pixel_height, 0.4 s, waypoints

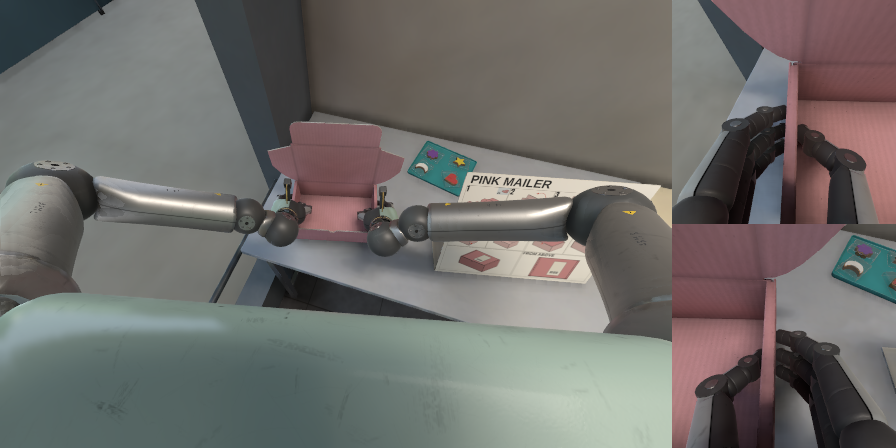R 129 672 402, 10 69 72, 99 -12 -2, 4, tips 0 -26 143, 23 -1 146, 0 -4 145, -23 -6 144. L -133 669 423, -5 69 72, 99 12 -5, 4, tips 0 20 144, 23 -3 146, 0 -1 147, -23 1 146. Base. Head 4 62. Camera 726, 0 88 47, 100 0 0

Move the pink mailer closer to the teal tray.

R377210053500500500496t500515495i500489494m500492496r500495498 L292203057499500500496t500481492i500510495m500512494r500508496 B564420596 E500500
